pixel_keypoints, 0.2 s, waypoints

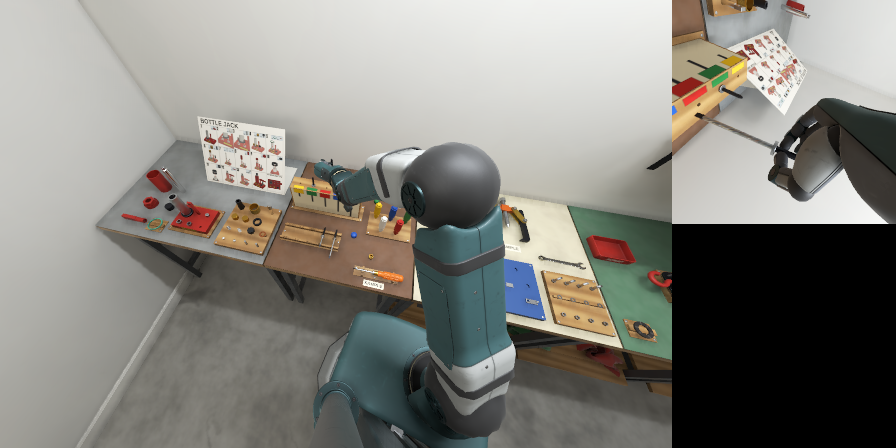R -12 -209 793, 28 -51 81, -95 -27 16, 0, tips 18 35 106, 19 55 108, 7 44 69. Base. Head 25 58. Camera 859, 0 -54 -84

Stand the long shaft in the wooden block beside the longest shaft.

R490416508505399501500397501t500501499i500498499m500500500 E499500
